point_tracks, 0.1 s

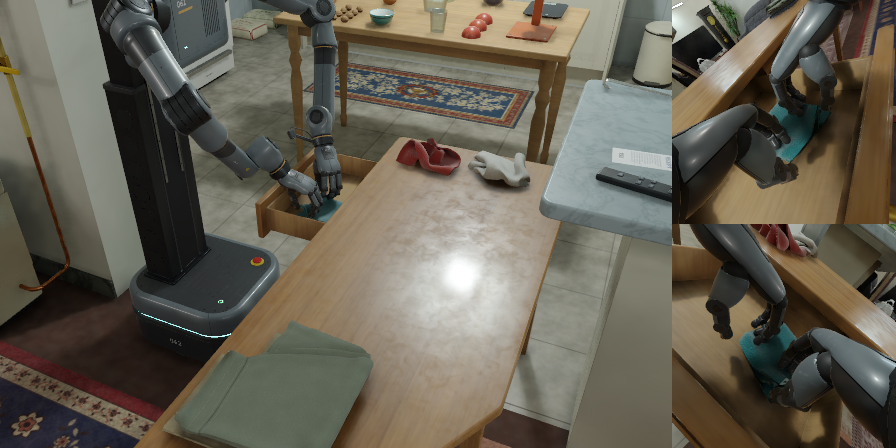R -91 -53 1868, 3 76 65, 98 11 -17, 31, tips 16 23 124, 26 70 125, 6 73 124, -15 70 121. L -42 -100 1934, -9 84 53, -40 -52 76, 33, tips 17 -23 124, 26 -71 124, 6 -74 124, -15 -70 121. Base. Camera 1657, -1 -82 -57
0: (301.7, 172.1, 1.790)
1: (295.9, 204.1, 1.873)
2: (312.8, 205.9, 1.864)
3: (0.016, 0.023, 0.124)
4: (0.026, 0.070, 0.125)
5: (0.006, 0.073, 0.124)
6: (-0.015, 0.070, 0.121)
10: (324.3, 154.9, 1.871)
11: (318.0, 186.2, 1.954)
12: (324.6, 194.4, 1.914)
13: (0.017, -0.023, 0.124)
14: (0.026, -0.071, 0.124)
15: (0.006, -0.074, 0.124)
16: (-0.015, -0.070, 0.121)
base: (0.000, 0.000, 0.000)

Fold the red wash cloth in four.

0: (301.1, 167.4, 1.781)
1: (295.3, 199.7, 1.864)
2: (312.1, 201.6, 1.855)
4: (0.026, 0.071, 0.125)
5: (0.006, 0.071, 0.124)
10: (324.3, 150.0, 1.863)
11: (318.1, 181.8, 1.945)
12: (324.5, 189.6, 1.907)
14: (0.026, -0.069, 0.124)
15: (0.006, -0.070, 0.124)
16: (-0.015, -0.071, 0.121)
